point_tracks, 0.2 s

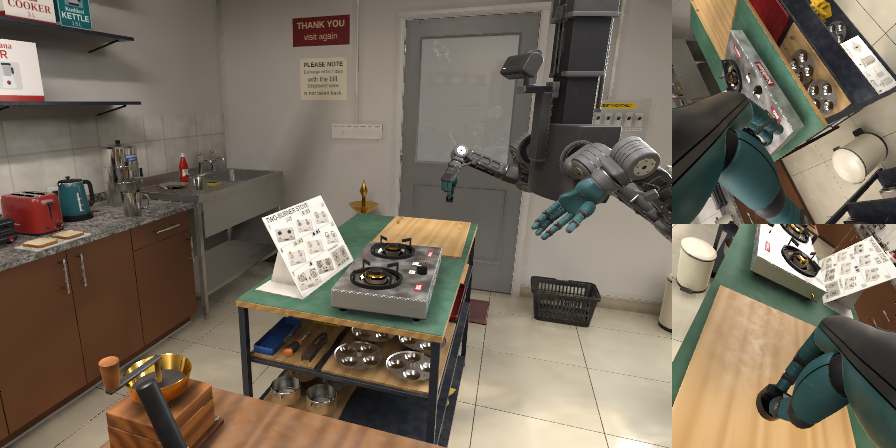R 554 -136 2200, 1 96 27, -63 21 -75, 0, tips 15 36 124, 16 57 125, 7 45 63, -10 43 56. L 515 17 1061, -70 70 -13, 6 -13 -99, 96, tips 15 12 123, 21 -106 124, 4 -106 125, -13 -107 122. Base. Camera 1496, 0 -97 -26
0: (450.7, 170.3, 2.168)
1: (450.2, 194.6, 2.207)
2: (448.3, 195.3, 2.192)
3: (0.015, 0.036, 0.124)
4: (0.016, 0.057, 0.125)
5: (0.007, 0.045, 0.063)
6: (-0.010, 0.043, 0.056)
10: (587.6, 194.8, 1.077)
11: (569.5, 227.4, 1.004)
12: (542.8, 233.0, 1.119)
13: (0.015, 0.012, 0.123)
14: (0.021, -0.106, 0.124)
15: (0.004, -0.106, 0.125)
16: (-0.013, -0.107, 0.122)
base: (0.000, 0.000, 0.000)

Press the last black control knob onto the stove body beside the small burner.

0: (448.0, 171.4, 2.121)
1: (447.4, 196.2, 2.161)
2: (445.7, 196.9, 2.145)
3: (0.017, 0.052, 0.118)
4: (0.019, 0.040, 0.118)
10: (587.7, 194.7, 1.077)
11: (569.5, 227.2, 1.004)
12: (542.8, 232.9, 1.118)
